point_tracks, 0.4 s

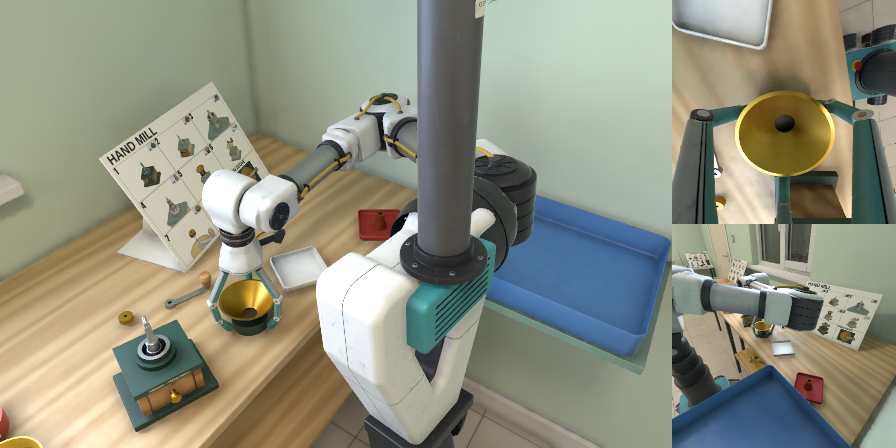R -172 184 1021, 0 79 61, 10 61 -79, 74, tips 0 -41 200, 40 23 200, -37 22 199. Base. Camera 788, 0 -79 -61
0: (242.5, 271.0, 0.947)
1: (249.9, 297.9, 1.058)
2: (248.2, 333.2, 0.984)
3: (0.000, -0.041, 0.200)
4: (0.040, 0.023, 0.200)
5: (-0.037, 0.022, 0.199)
base: (0.000, 0.000, 0.000)

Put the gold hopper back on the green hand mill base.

0: (242.6, 271.0, 0.947)
1: (249.9, 301.6, 1.049)
2: (248.5, 329.0, 0.992)
3: (0.000, -0.022, 0.196)
4: (0.014, 0.009, 0.195)
5: (-0.013, 0.007, 0.194)
